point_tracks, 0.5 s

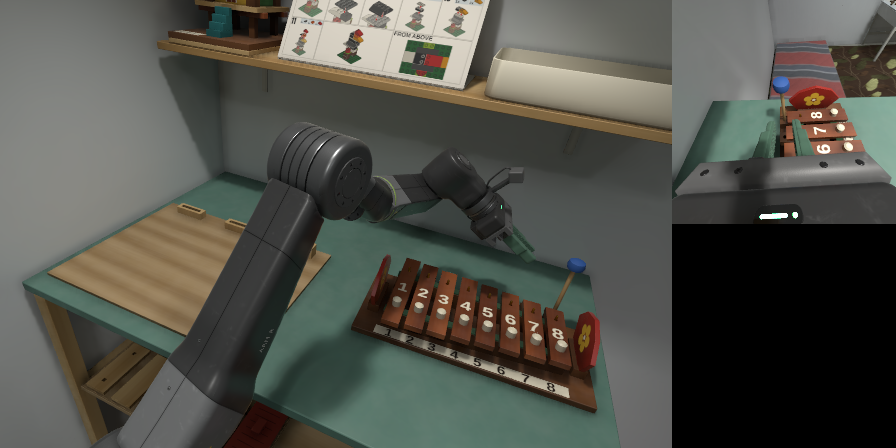R 376 55 799, 71 69 11, -33 47 -82, 23. Base. Camera 606, 9 -85 -51
0: (485.2, 208.6, 0.786)
1: (525.5, 245.6, 0.816)
2: (526.8, 257.0, 0.781)
base: (0.000, 0.000, 0.000)

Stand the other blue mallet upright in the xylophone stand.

0: (421.1, 198.7, 0.791)
1: (461.7, 234.1, 0.830)
2: (462.3, 245.1, 0.794)
